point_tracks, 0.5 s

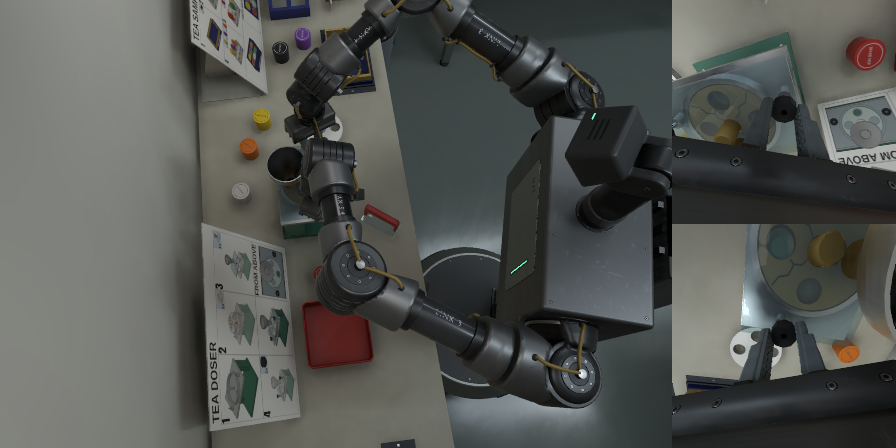R -62 -198 1276, -2 39 92, -86 47 -22, 26. L -42 -41 1222, -4 27 96, -38 89 -26, 26. Camera 2114, -2 -32 -95
0: (308.8, 114.6, 1.166)
1: (318.0, 138.8, 1.281)
2: (302.0, 146.9, 1.271)
10: (317.6, 188.9, 1.106)
11: (313.6, 214.2, 1.216)
12: (321.2, 197.3, 1.228)

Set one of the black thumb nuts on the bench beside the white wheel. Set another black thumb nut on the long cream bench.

0: (317.1, 105.5, 1.144)
1: (323.6, 132.4, 1.257)
2: (311.0, 137.7, 1.251)
10: (324.7, 189.3, 1.078)
11: (320.0, 212.6, 1.189)
12: (327.7, 200.8, 1.198)
